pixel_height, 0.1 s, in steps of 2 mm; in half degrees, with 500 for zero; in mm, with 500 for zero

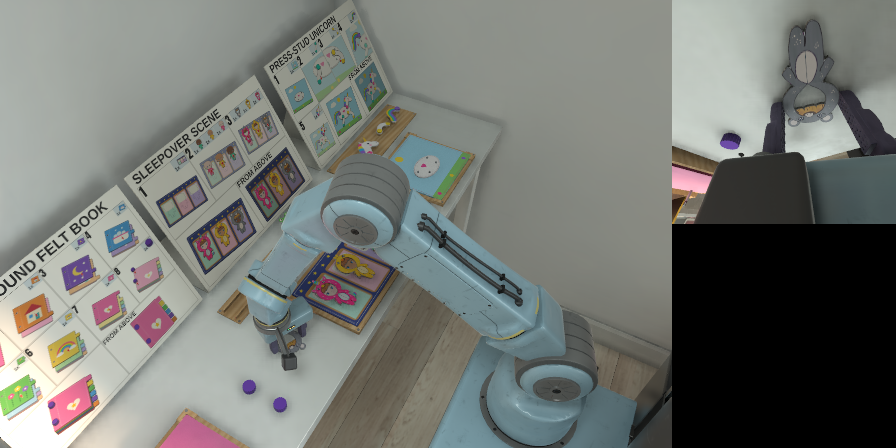R -128 978 605, -1 100 1, 82 0 58, 54. Camera 1751, -1 72 69, 100 1 0

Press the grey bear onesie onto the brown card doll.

R275345386500500500495
